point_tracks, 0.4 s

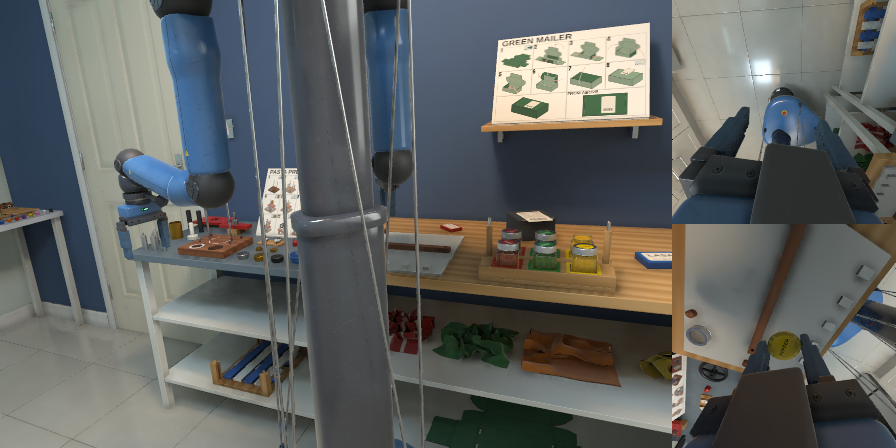R 159 -44 1423, 6 96 26, 17 25 -95, 46. L -496 63 1219, 7 96 26, 63 -25 74, 94. Base. Camera 1284, -7 -96 -26
0: (385.6, 169.8, 1.392)
1: (384.0, 206.3, 1.454)
2: (389.8, 211.0, 1.392)
10: (138.1, 202.6, 1.188)
11: (165.9, 241.0, 1.261)
12: (125.7, 253.4, 1.177)
base: (0.000, 0.000, 0.000)

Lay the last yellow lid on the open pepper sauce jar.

0: (418.6, 165.9, 1.370)
1: (415.8, 203.3, 1.431)
2: (423.4, 207.5, 1.372)
10: (138.2, 202.6, 1.188)
11: (166.0, 241.0, 1.261)
12: (125.7, 253.4, 1.177)
